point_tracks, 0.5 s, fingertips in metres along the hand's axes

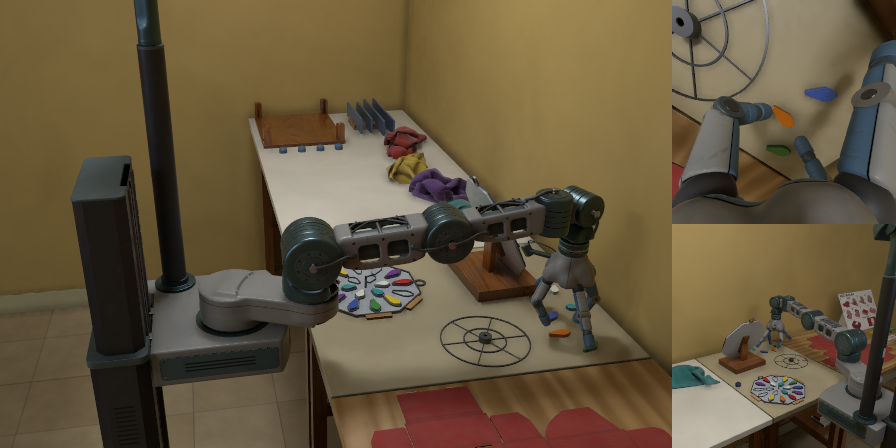R 487 201 1568, -1 91 42, 99 -6 14, 50, tips 0 -34 157, 124 0 138, 0 34 157, -124 0 138. Base. Camera 884, 0 -91 -42
0: (569.0, 267.3, 1.517)
1: (545.9, 317.6, 1.563)
2: (576.3, 315.1, 1.573)
3 thumb: (0.000, -0.034, 0.157)
4 index: (0.124, 0.000, 0.138)
5 middle: (0.000, 0.034, 0.157)
6 ring: (-0.124, 0.000, 0.138)
base: (0.000, 0.000, 0.000)

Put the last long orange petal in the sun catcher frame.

0: (568.4, 271.6, 1.522)
1: (547.1, 321.9, 1.567)
2: (574.6, 319.1, 1.578)
3 thumb: (0.000, -0.029, 0.157)
5 middle: (0.000, 0.030, 0.157)
